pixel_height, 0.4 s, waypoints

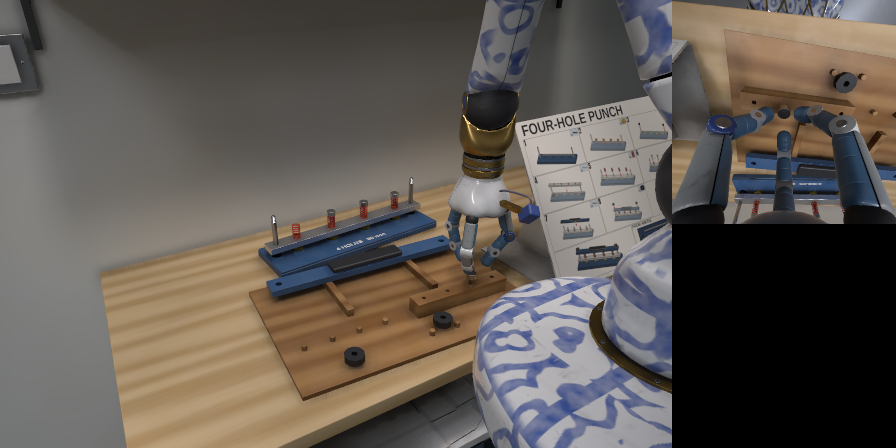R 206 406 677, 0 100 1, -100 0 -4, 27, tips 0 -22 147, 19 11 147, -18 11 146. Base. Camera 488, -2 44 90, 100 4 0

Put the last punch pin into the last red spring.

R470271056500500500501t500501500i499499499m501500500 B500500500
